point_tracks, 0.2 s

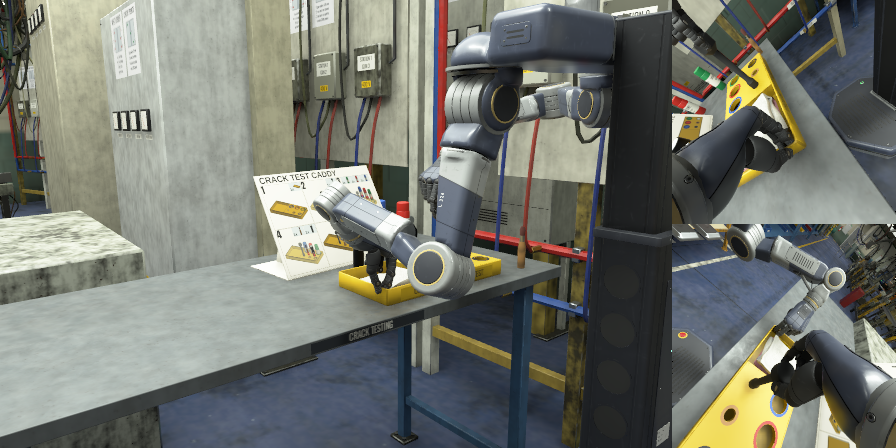R 260 -31 1328, 2 98 19, -74 15 -65, 17, tips 15 25 124, 15 69 125, 7 45 63, -10 43 56, -22 42 51. L 102 144 1219, 2 98 19, -81 13 -57, 0, tips 15 -40 124, 24 -53 126, 7 -53 125, -10 -43 56, -22 -42 51. Base. Camera 420, -2 -98 -20
0: (441.2, 161.6, 1.305)
1: (445.0, 209.4, 1.340)
2: (435.7, 211.4, 1.316)
3: (0.015, 0.025, 0.124)
4: (0.015, 0.069, 0.125)
5: (0.007, 0.045, 0.063)
6: (-0.010, 0.043, 0.056)
7: (-0.022, 0.042, 0.051)
10: (379.5, 234.9, 1.196)
11: (376.6, 287.5, 1.214)
12: (383.4, 285.8, 1.225)
13: (0.015, -0.040, 0.124)
14: (0.024, -0.053, 0.126)
15: (0.007, -0.053, 0.125)
16: (-0.010, -0.043, 0.056)
17: (-0.022, -0.042, 0.051)
base: (0.000, 0.000, 0.000)

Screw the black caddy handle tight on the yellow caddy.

0: (442.1, 161.7, 1.307)
1: (444.5, 210.0, 1.335)
2: (437.3, 210.8, 1.326)
3: (0.021, 0.066, 0.105)
4: (0.024, 0.025, 0.102)
7: (-0.022, 0.042, 0.050)
10: (379.3, 235.0, 1.196)
11: (376.1, 287.7, 1.213)
12: (382.9, 286.0, 1.224)
13: (0.020, -0.075, 0.104)
14: (0.018, -0.030, 0.114)
15: (0.004, -0.032, 0.112)
16: (-0.011, -0.043, 0.056)
